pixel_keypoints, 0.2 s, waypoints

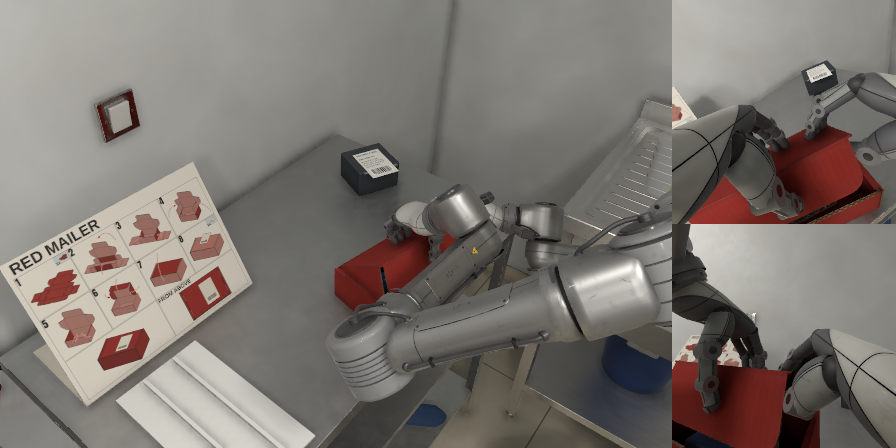R 206 9 1333, -83 51 21, -52 -85 2, 7, tips 17 40 133, 25 62 134, 7 65 134, -12 67 131. L 169 40 1294, 8 65 76, 67 53 -52, 67, tips 11 -5 134, 24 -87 135, 7 -91 135, -12 -89 131. Base. Camera 1001, 1 -77 -64

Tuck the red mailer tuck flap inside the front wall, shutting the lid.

R646460502601513502592493502t500498499i500503500m500503500r500502500 L579471501591543505566515498t501490500i500500500m500501500 B500500500
